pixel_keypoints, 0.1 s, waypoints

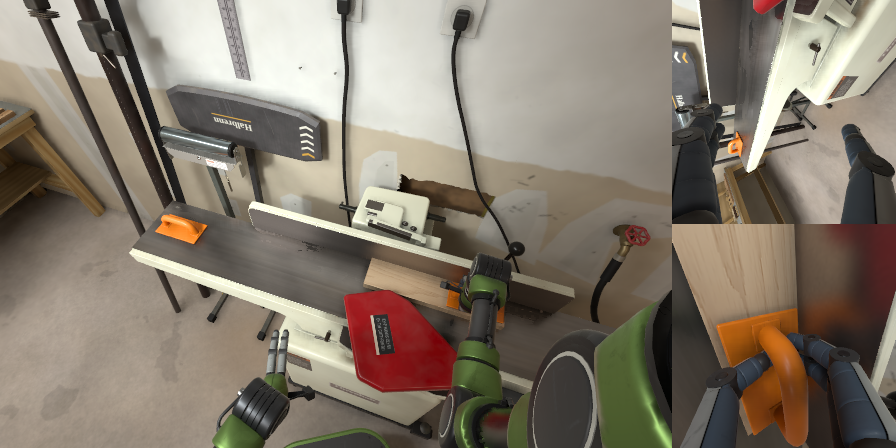R 381 203 981, 19 11 98, 27 -96 5, 2, tips 0 -9 143, 12 11 147, -12 10 146. L -131 337 799, -2 -21 98, 1 98 21, 126, tips 0 75 145, 12 -74 147, -12 -74 147. Base. Camera 948, 0 -61 -79

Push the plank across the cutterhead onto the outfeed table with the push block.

R625607518615616514620587518t500464507i500500500m500500500 L437758503447743503444664502t500500500 B500500500
